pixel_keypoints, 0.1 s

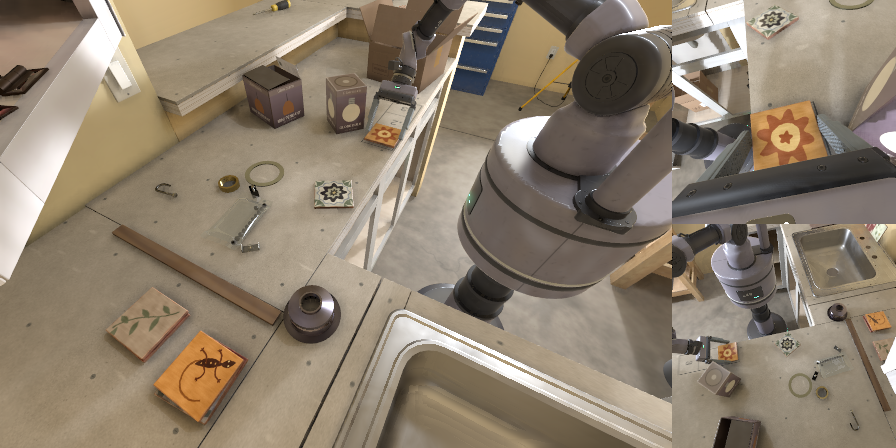R 157 -298 947, -30 93 21, -88 -35 31, 101. Camera 1472, 0 -65 -76

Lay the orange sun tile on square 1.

R560307505563370507531357504
